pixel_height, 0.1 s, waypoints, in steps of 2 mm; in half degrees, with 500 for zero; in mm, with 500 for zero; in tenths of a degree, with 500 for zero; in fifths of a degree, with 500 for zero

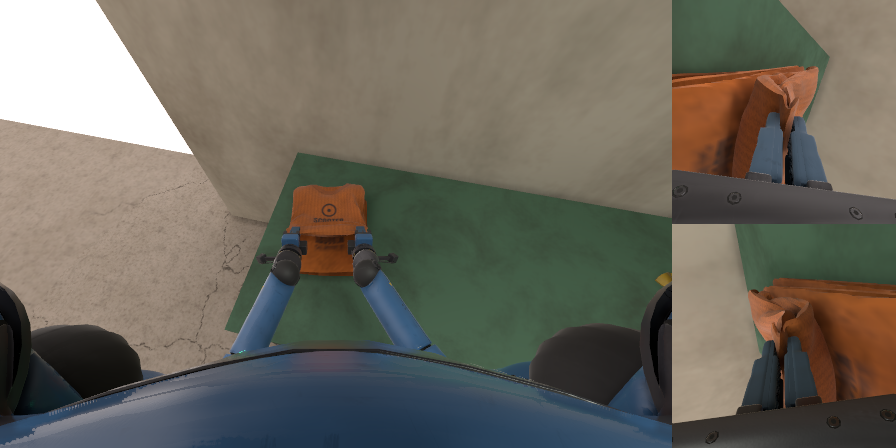R 81 800 427, -1 54 84, 0 84 -54, 9. L -135 803 428, -1 54 84, 0 -84 54, 10. Base. Head 0 60. Camera 1749, 0 87 50, 100 0 0

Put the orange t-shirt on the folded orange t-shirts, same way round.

R359235469501500500498 L295236468501500500497 B500500501 E498499
